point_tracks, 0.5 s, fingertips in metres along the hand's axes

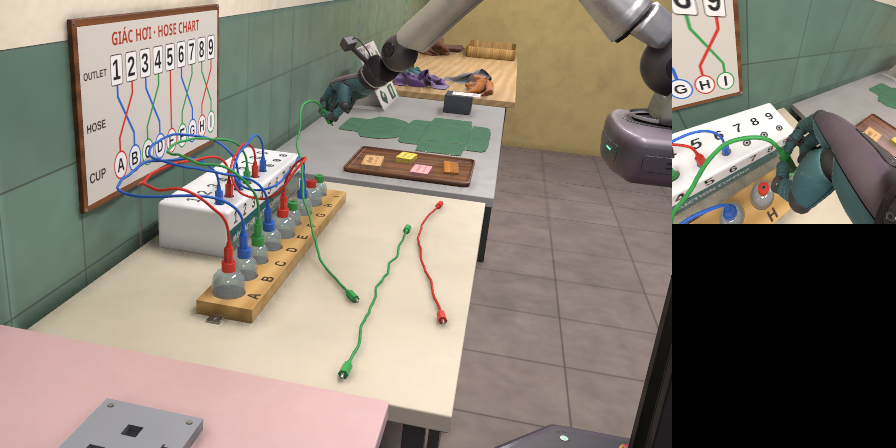R -27 -236 1586, -51 84 20, -38 -42 82, 2, tips 18 34 106, 18 57 107, 6 45 62, -10 44 56, -22 42 51. Base. Camera 566, 6 -93 -35
0: (350.3, 72.0, 1.562)
1: (324.9, 120.2, 1.577)
2: (321.4, 117.3, 1.595)
3 thumb: (0.018, 0.034, 0.106)
4 index: (0.018, 0.057, 0.107)
5 middle: (0.006, 0.045, 0.062)
6 ring: (-0.010, 0.044, 0.056)
7 little: (-0.022, 0.042, 0.051)
base: (0.000, 0.000, 0.000)

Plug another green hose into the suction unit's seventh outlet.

0: (324.6, 108.1, 1.624)
1: (283.1, 139.3, 1.630)
2: (282.2, 136.5, 1.648)
3 thumb: (0.020, 0.054, 0.094)
4 index: (0.022, 0.039, 0.094)
5 middle: (0.006, 0.045, 0.061)
7 little: (-0.022, 0.042, 0.050)
